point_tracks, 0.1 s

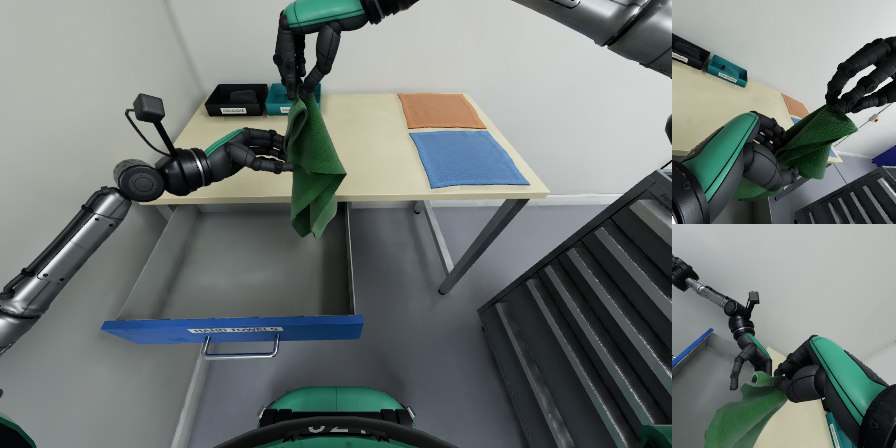R -59 -203 368, -33 58 75, -94 -28 -20, 0, tips 15 38 125, 22 52 126, 3 51 126, -13 47 122, -28 49 109. L -89 -123 443, 95 15 29, 7 78 -62, 40, tips 15 -19 124, 21 -75 125, 4 -75 125, -12 -75 122, -27 -77 110. Base. Head 0 44. Camera 1296, 0 -63 -78
0: (318.0, -13.8, 0.279)
1: (302.3, 91.8, 0.370)
2: (289.5, 86.7, 0.366)
3: (0.015, 0.038, 0.125)
4: (0.022, 0.052, 0.126)
5: (0.003, 0.051, 0.126)
6: (-0.013, 0.047, 0.122)
7: (-0.028, 0.049, 0.109)
10: (215.0, 139.6, 0.408)
11: (285.6, 166.1, 0.424)
12: (287.5, 146.0, 0.461)
13: (0.015, -0.019, 0.124)
14: (0.021, -0.075, 0.125)
15: (0.004, -0.075, 0.125)
16: (-0.012, -0.075, 0.122)
17: (-0.027, -0.077, 0.110)
base: (0.000, 0.000, 0.000)
head: (0.002, 0.768)

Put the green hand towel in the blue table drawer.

0: (318.0, -14.1, 0.278)
1: (302.3, 91.7, 0.370)
2: (289.5, 86.6, 0.366)
3: (0.021, 0.080, 0.101)
4: (0.018, 0.026, 0.113)
5: (0.005, 0.040, 0.119)
6: (-0.012, 0.047, 0.121)
10: (220.2, 141.1, 0.410)
11: (290.3, 167.5, 0.425)
12: (291.8, 147.3, 0.463)
head: (0.000, 0.768)
